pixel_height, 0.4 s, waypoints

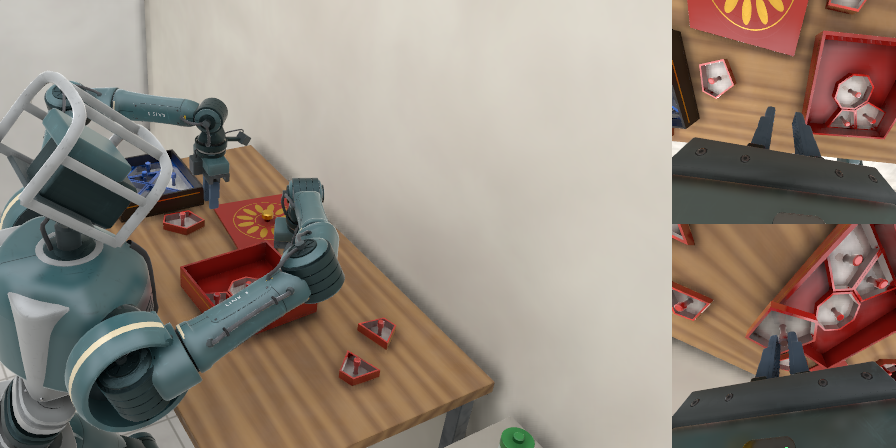R 11 968 1305, 0 98 20, -100 1 -1, 13. L -198 927 1477, 0 100 0, 45 0 -89, 26. Base. Camera 1103, 5 55 84, 100 -9 0

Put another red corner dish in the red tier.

R289263129499503501487 L210198176 B500500500
